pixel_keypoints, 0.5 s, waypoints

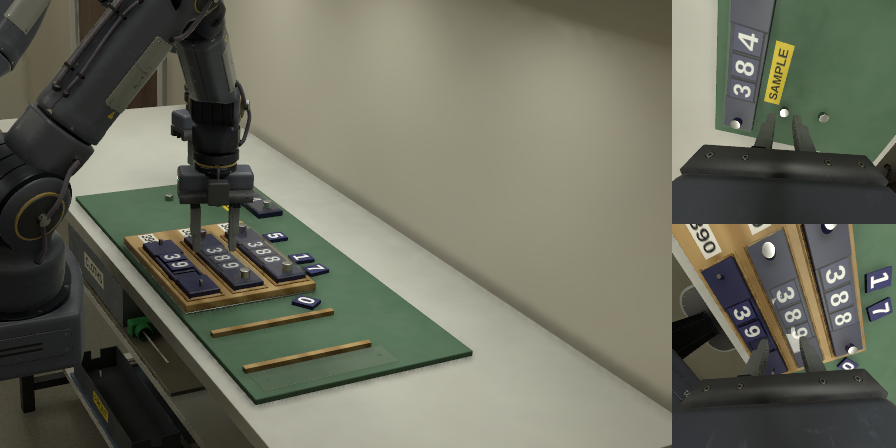R -188 29 1682, -6 93 36, 98 -2 22, 44. L -253 -100 2057, -6 93 36, -78 19 -60, 24. Base. Camera 726, 6 -93 -36

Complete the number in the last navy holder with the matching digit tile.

R471460470448565482487578460 L367329500 B500500500
